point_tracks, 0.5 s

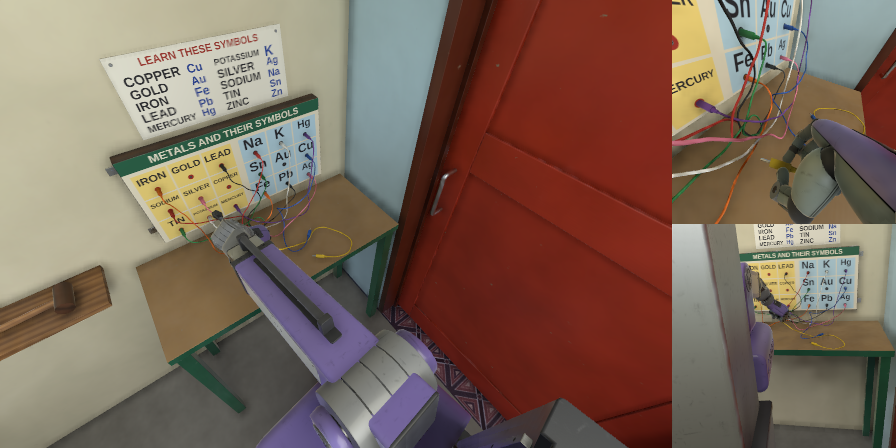R -276 61 989, -39 43 81, 75 -37 56, 0, tips 18 37 104, 19 58 104, 7 33 72, -8 29 65, -17 31 58. Base. Camera 855, 0 -67 -74
0: (258.0, 226.2, 0.892)
1: (248.5, 242.8, 0.984)
2: (254.0, 240.3, 0.995)
3: (0.018, 0.037, 0.104)
4: (0.019, 0.058, 0.104)
5: (0.007, 0.033, 0.072)
6: (-0.008, 0.029, 0.065)
7: (-0.017, 0.031, 0.058)
base: (0.000, 0.000, 0.000)

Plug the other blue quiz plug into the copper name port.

0: (261.0, 234.7, 0.874)
1: (253.5, 247.8, 0.974)
2: (259.7, 246.2, 0.983)
3: (0.018, 0.041, 0.102)
4: (0.020, 0.053, 0.101)
6: (-0.008, 0.030, 0.063)
7: (-0.016, 0.031, 0.058)
